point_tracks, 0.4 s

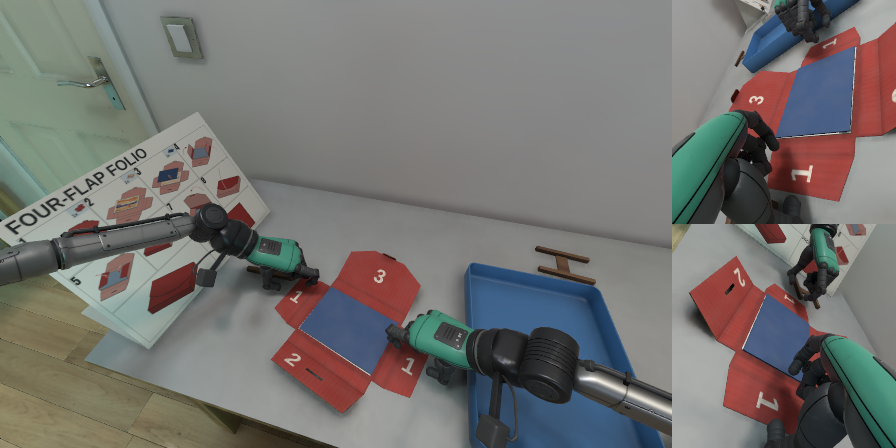R 133 236 520, -13 64 76, -77 -55 33, 33, tips 15 14 109, 15 80 110, 6 44 74, -10 40 66, -21 39 60. L -88 135 629, 18 71 68, -98 13 12, 33, tips 15 -14 109, 15 -80 110, 6 -43 74, -10 -40 66, -21 -39 59. Base. Head 4 38. Camera 1318, -1 -72 -70
0: (437.9, 333.9, 0.429)
1: (424.2, 369.1, 0.511)
2: (398.2, 347.6, 0.529)
3: (0.015, 0.014, 0.109)
4: (0.015, 0.080, 0.110)
5: (0.006, 0.044, 0.074)
6: (-0.010, 0.040, 0.066)
7: (-0.021, 0.039, 0.060)
10: (275.3, 249.6, 0.548)
11: (281.2, 288.0, 0.632)
12: (305.5, 285.4, 0.626)
13: (0.015, -0.014, 0.109)
14: (0.015, -0.080, 0.110)
15: (0.006, -0.043, 0.074)
16: (-0.010, -0.040, 0.066)
17: (-0.021, -0.039, 0.059)
base: (0.000, 0.000, 0.000)
head: (0.070, 0.663)

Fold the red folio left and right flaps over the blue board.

0: (430.1, 336.9, 0.449)
1: (418.1, 370.3, 0.531)
2: (393.7, 348.8, 0.550)
3: (0.015, 0.013, 0.109)
7: (-0.021, 0.039, 0.059)
10: (286.2, 253.6, 0.570)
11: (291.1, 290.2, 0.654)
12: (314.3, 288.6, 0.645)
13: (0.015, -0.014, 0.110)
14: (0.015, -0.080, 0.111)
16: (-0.010, -0.040, 0.065)
17: (-0.021, -0.039, 0.060)
